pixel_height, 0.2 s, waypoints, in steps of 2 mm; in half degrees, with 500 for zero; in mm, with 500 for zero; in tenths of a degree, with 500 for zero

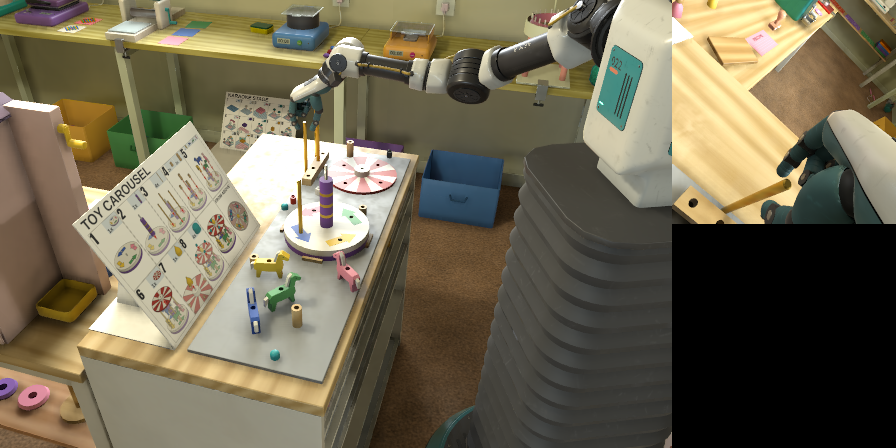R -81 695 1424, -3 100 0, -99 -3 12, 13, tips 15 27 124, 15 66 125, 6 44 74, -10 40 66, -21 39 59. Base. Camera 1652, 0 58 81, 100 0 0

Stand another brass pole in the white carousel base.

R304124478500500500492t500506500i500496500m499500500r500501499l499500500 B500500500
